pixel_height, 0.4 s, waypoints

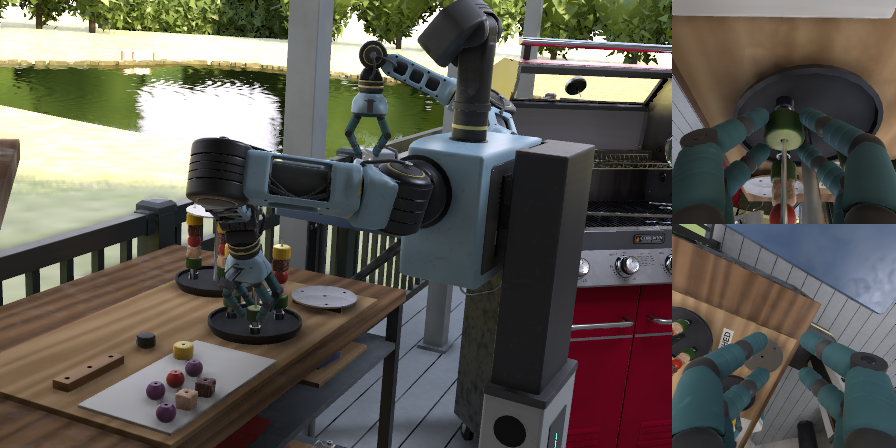R 91 300 1993, 0 100 0, 100 0 -2, 27, tips 19 -22 131, 19 22 131, -19 22 131, -19 -22 131. L -125 563 1571, 14 94 31, -91 0 42, 25, tips 19 21 131, 19 -21 131, -19 -21 131, -19 21 131. Base. Camera 639, 1 24 97, 100 -6 0

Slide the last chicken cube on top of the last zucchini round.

R366148338500500500501t500500500i500500500m500500500r500500500 L241297114500497500496t500498499i500504499m500504499r500495498 B500500500
